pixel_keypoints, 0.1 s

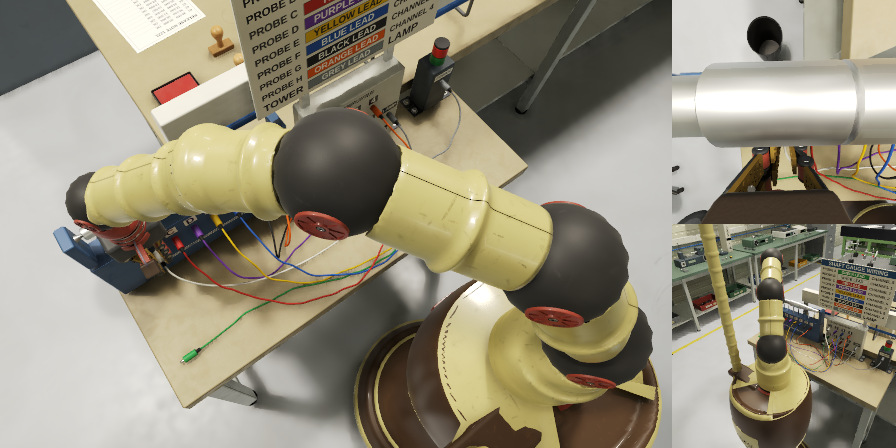R -343 69 904, -5 36 93, 80 -54 25, 12. Camera 986, 2 -40 -92

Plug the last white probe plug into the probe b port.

R301515503318550504327541501
